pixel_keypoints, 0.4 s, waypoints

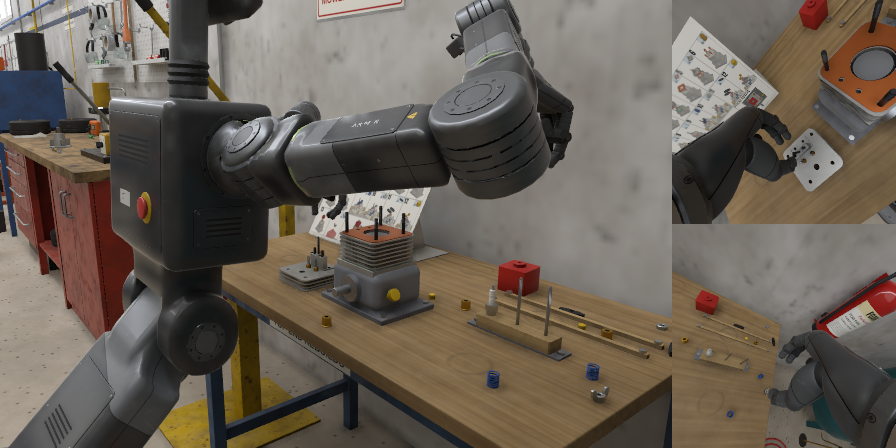R 300 -100 871, 0 97 24, 93 -9 36, 51, tips 15 14 124, 23 80 126, 6 79 125, -10 41 66, -21 39 60. L -29 -30 1347, -25 96 11, -86 -17 -47, 28, tips 15 -26 124, 23 -68 125, 6 -68 125, -10 -40 66, -21 -39 59. Base. Camera 1233, -1 -97 -24

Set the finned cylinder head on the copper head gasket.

R698282500673404500710400500t500500500i500500500m500500500r500500500l500500500 L494431526473499516491504524t500500500i500500500m500500500r500500500l501500499 B500500500
